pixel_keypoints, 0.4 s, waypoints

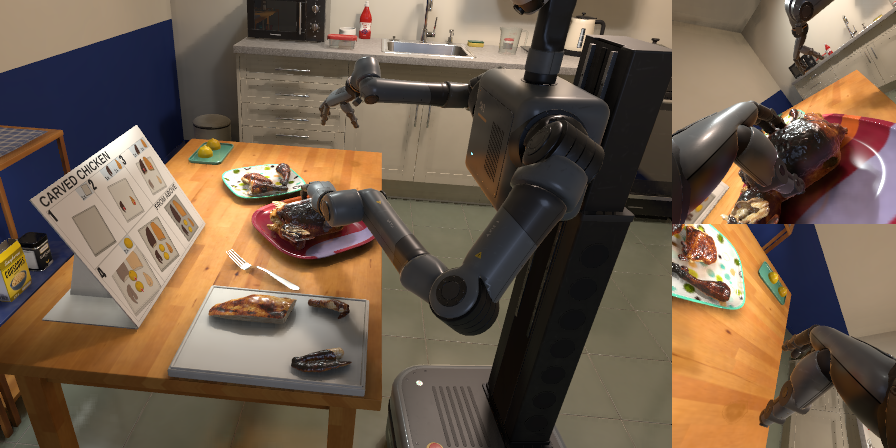R 13 -334 1645, 12 62 77, -92 -22 32, 95, tips 17 -9 123, 29 103 125, 6 103 125, -18 102 121. L -37 -33 1280, -18 48 86, 29 86 -42, 76, tips 16 0 123, 28 -93 125, 6 -92 125, -17 -92 121. Base. Camera 1411, 5 -88 -48

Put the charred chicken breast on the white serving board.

R499301500520351499486342501t500500500i500500500m500500500r500500500 L493441500489500502480459498t501489500i500499500m500505500r500505500 B500500500
